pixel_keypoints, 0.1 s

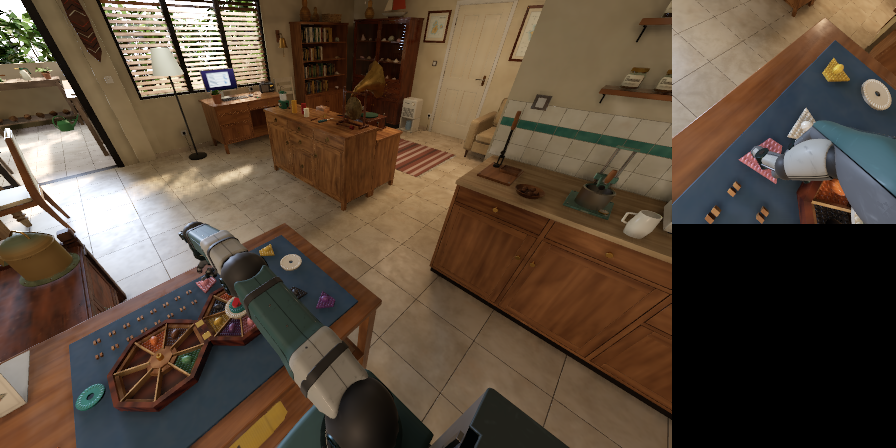R -495 208 928, -50 84 21, 55 12 83, 0, tips 58 46 115, 20 45 120, 5 40 64. Base. Camera 1650, 0 -79 -61

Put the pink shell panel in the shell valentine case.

R382547510367586511372586510t500500500i500501500m500500500 B500500500
